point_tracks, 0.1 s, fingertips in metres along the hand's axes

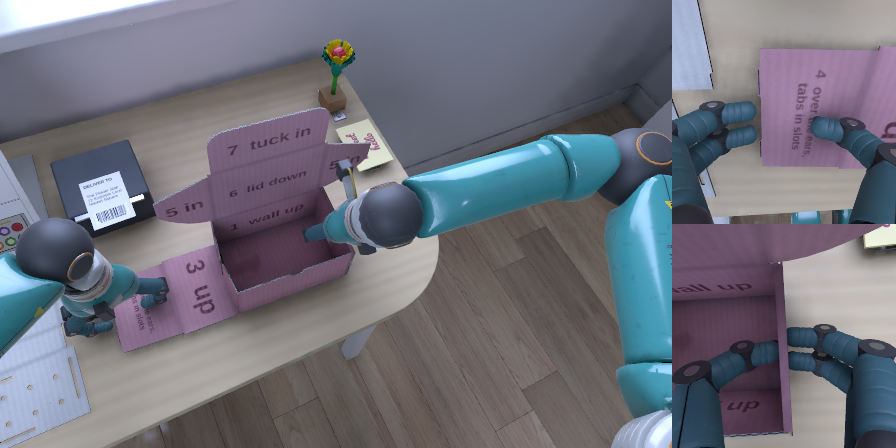R -2 2 779, -27 5 96, 91 -30 27, 2, tips 0 -10 128, 12 8 129, -12 8 129. L -307 130 734, -5 43 90, 91 -35 22, 44, tips 0 31 130, 12 -30 130, -12 -30 130. Base. Camera 746, 11 -46 -88
0: (357.9, 220.0, 0.664)
1: (327.6, 226.2, 0.776)
2: (340.2, 222.0, 0.782)
3 thumb: (0.000, -0.010, 0.128)
4 index: (0.012, 0.008, 0.129)
5 middle: (-0.012, 0.008, 0.129)
10: (96.4, 285.5, 0.626)
11: (148.6, 303.1, 0.741)
12: (105.4, 319.7, 0.727)
13 thumb: (0.000, 0.031, 0.130)
14 index: (0.012, -0.030, 0.130)
15 middle: (-0.012, -0.030, 0.130)
base: (0.000, 0.000, 0.000)

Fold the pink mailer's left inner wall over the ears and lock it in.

0: (358.1, 221.1, 0.669)
1: (328.9, 227.4, 0.782)
2: (340.5, 223.6, 0.788)
3 thumb: (0.000, 0.002, 0.121)
4 index: (0.012, -0.001, 0.124)
5 middle: (-0.012, -0.002, 0.124)
10: (97.9, 286.1, 0.631)
11: (149.6, 303.5, 0.746)
12: (106.5, 320.1, 0.732)
14 index: (0.012, -0.030, 0.131)
